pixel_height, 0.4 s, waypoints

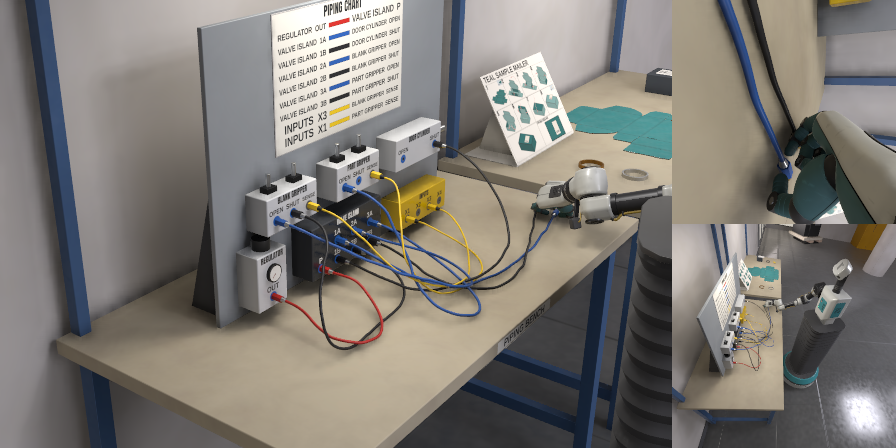R 571 961 2242, 30 72 63, -91 0 42, 12, tips 17 28 106, 17 66 108, 6 44 74, -10 40 66, -21 39 60. Base. Camera 963, 0 40 92, 100 1 0

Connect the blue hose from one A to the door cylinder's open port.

R554215000500500500492t501505500i500493500m500500500r500500500l500500500 B500500500
